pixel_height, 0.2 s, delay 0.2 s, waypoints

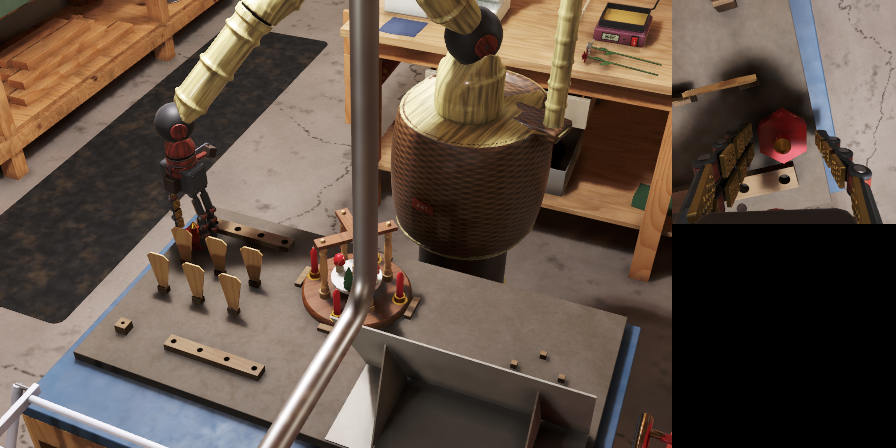R -350 1183 1496, 1 100 1, -81 0 59, 76. Base. Camera 1245, -2 62 79, 100 3 0

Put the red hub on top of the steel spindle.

R193233047499501500500 B500500500
